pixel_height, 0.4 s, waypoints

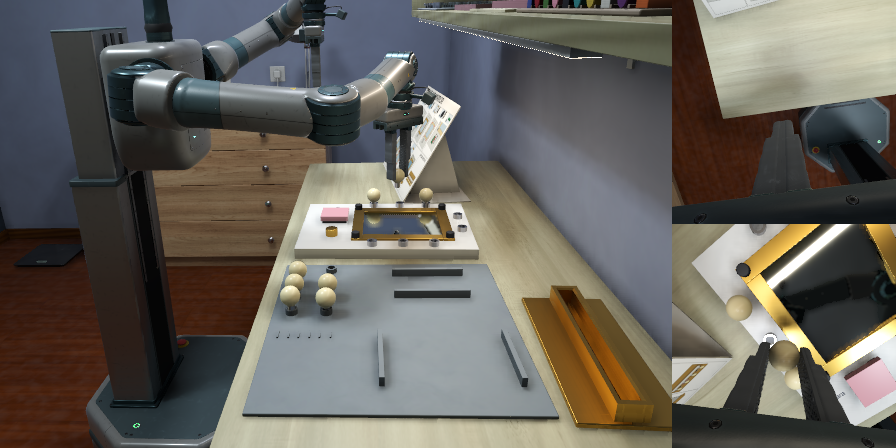R 143 392 1366, -1 100 -1, -76 -1 -65, 34. L -64 211 1752, 0 100 0, -5 0 -100, 0. Base. Camera 512, -1 36 93, 100 3 0

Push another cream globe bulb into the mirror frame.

R399184082501500499491 L316082301500500500501 B500500500
